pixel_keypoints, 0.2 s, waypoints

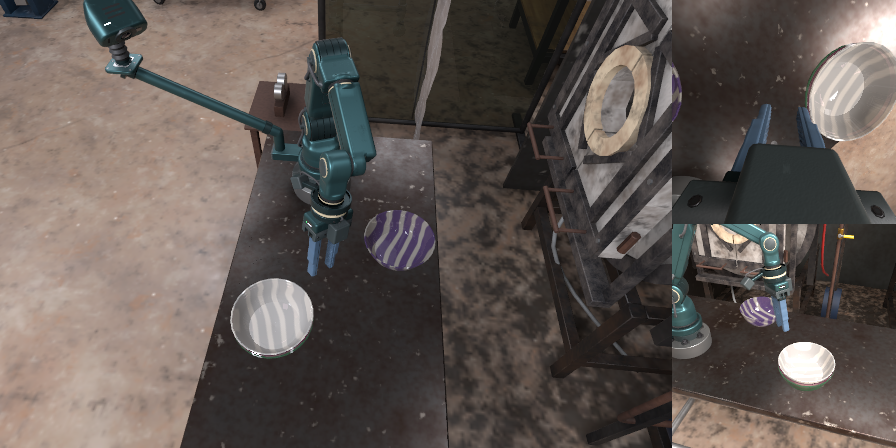R -28 79 832, -12 73 67, -79 34 -51, 30. Camera 1480, 1 -59 -80

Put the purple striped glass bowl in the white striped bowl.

R499466529516524524493535545
